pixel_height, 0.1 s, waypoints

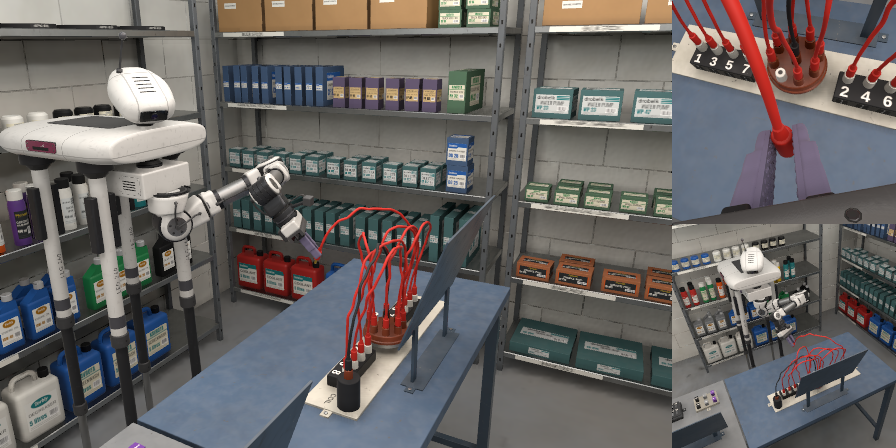R -60 558 1447, 61 79 -2, -1 -1 -100, 15. Base. Camera 835, 0 31 95, 100 1 0

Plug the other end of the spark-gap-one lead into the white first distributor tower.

R329260243499521483485 B500500500
